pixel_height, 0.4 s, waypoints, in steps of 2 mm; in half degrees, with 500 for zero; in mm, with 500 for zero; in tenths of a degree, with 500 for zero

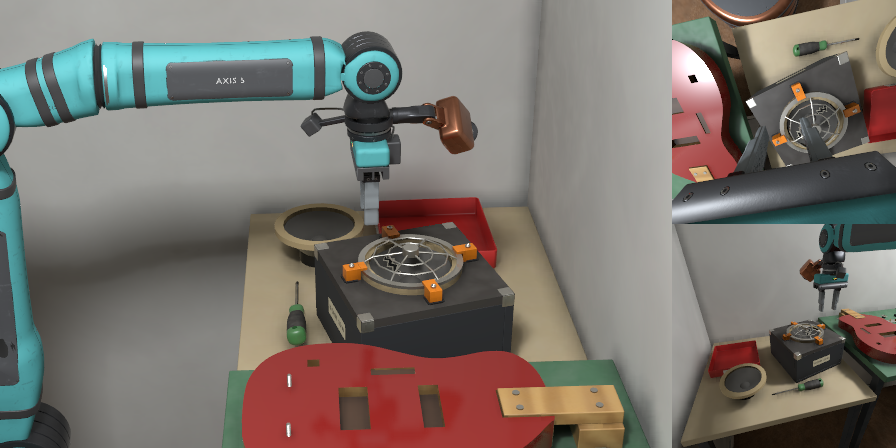R 37 772 1492, 0 100 0, -8 0 100, 44. Base. Camera 1814, -1 47 88, 100 2 0

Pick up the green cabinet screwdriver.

R340228496504567489500 B500500500
